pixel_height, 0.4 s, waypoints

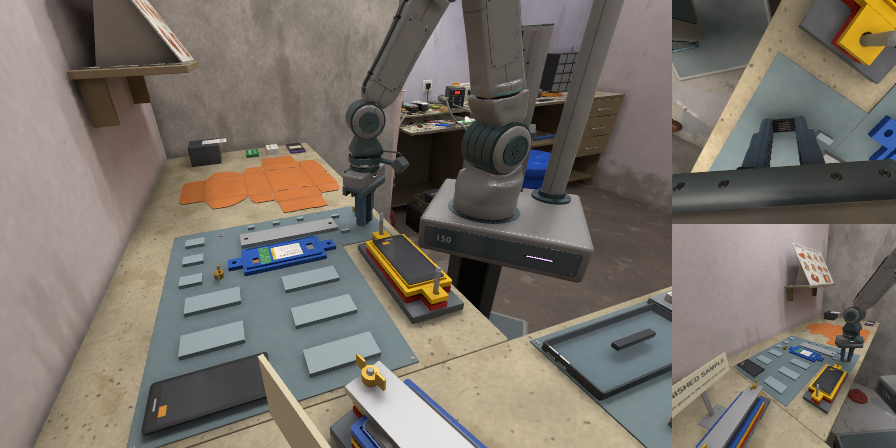R 53 348 676, 0 100 0, -56 0 -83, 23. Base. Camera 371, -2 47 88, 100 4 0

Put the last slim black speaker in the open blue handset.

R335218051500443500495 B500500500
